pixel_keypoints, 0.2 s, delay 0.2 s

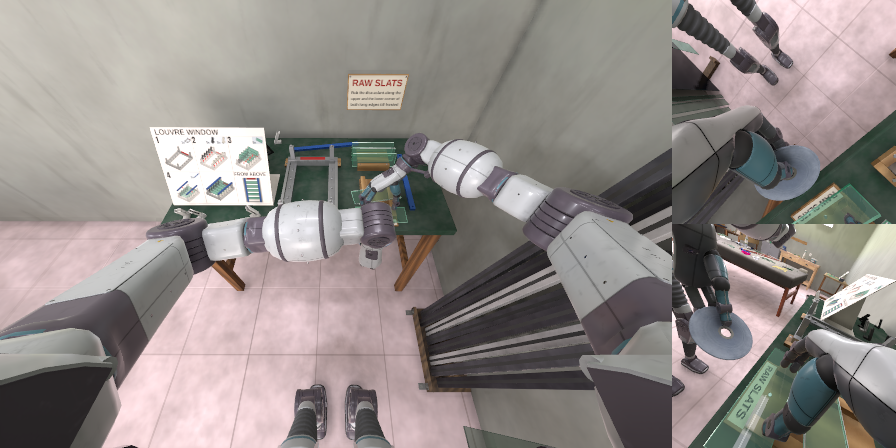R 173 -68 884, 0 74 68, -99 7 -8, 89, tips 25 1 153, 34 111 155, 11 111 153. L 123 66 761, 26 -21 94, 5 -97 -23, 0, tips 22 -49 153, 33 -67 154, 9 -67 155. Base. Head 0 54. Camera 726, 0 -58 -81

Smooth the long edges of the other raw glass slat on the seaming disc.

R547441526554479522531481522t496504500i500500500m498500502 L534558536535526523535534527t502473488i497516493m498514492 B500500500
